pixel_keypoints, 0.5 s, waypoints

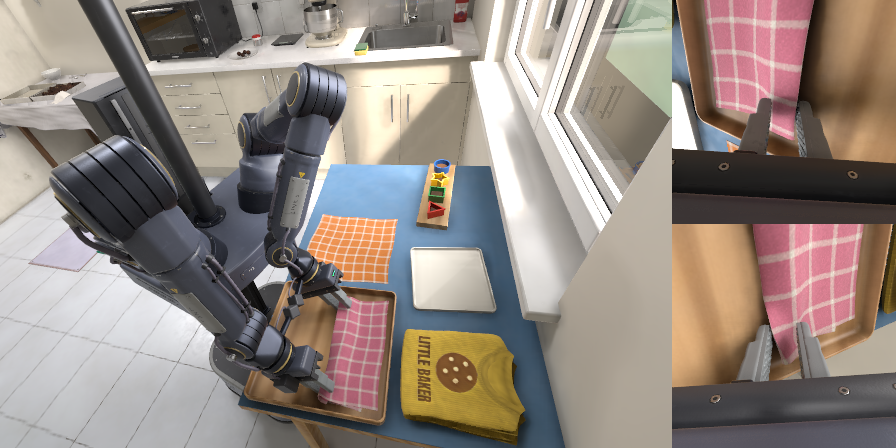R -27 330 664, 59 65 48, 78 -31 -55, 22. L 14 196 797, 59 65 47, -78 31 55, 22. Base. Camera 716, -12 -72 -68

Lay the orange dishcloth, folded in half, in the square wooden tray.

R435659462461705477478703481 L465538468484587481500585484 B500500500
